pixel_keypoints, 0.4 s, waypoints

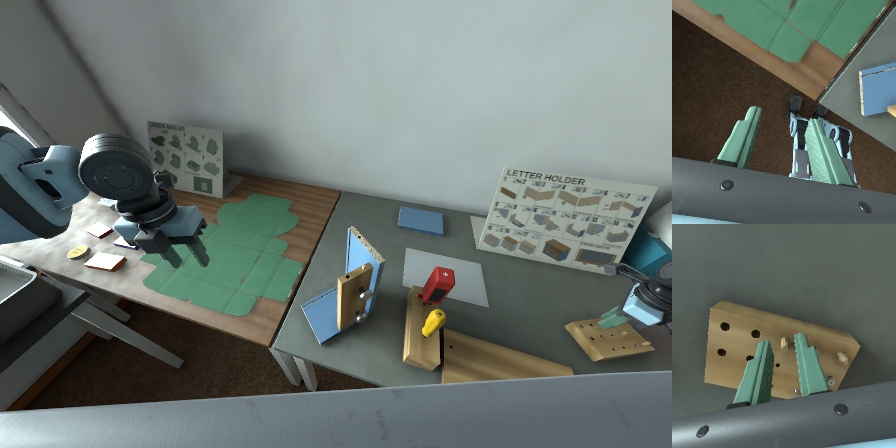R 730 260 602, 0 71 70, 81 -41 42, 22. L -290 72 445, -1 72 70, 100 -4 4, 44. Base. Head -3 45. Camera 1422, 0 -71 -70

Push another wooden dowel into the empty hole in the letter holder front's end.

R809614511763651510768637509 L321486498370552499337554499 B500500500
